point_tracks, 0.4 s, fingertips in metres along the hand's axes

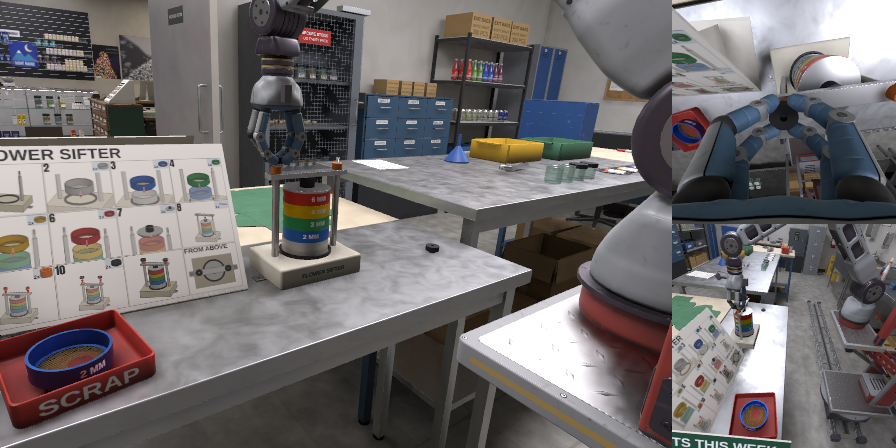R -116 -132 847, -5 95 30, 87 -10 48, 8, tips 19 -12 145, 18 12 146, -18 11 145, -18 -11 145. Base. Camera 382, 6 -95 -29
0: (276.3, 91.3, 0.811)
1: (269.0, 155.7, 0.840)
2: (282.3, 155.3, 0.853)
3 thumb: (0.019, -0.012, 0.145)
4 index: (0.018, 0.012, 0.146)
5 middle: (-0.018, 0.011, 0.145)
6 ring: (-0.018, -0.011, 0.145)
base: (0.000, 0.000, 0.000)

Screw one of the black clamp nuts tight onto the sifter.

0: (276.4, 91.3, 0.810)
1: (271.2, 155.0, 0.850)
2: (279.9, 156.2, 0.842)
3 thumb: (0.018, -0.003, 0.142)
4 index: (0.018, -0.003, 0.139)
5 middle: (-0.018, -0.002, 0.140)
6 ring: (-0.018, 0.001, 0.140)
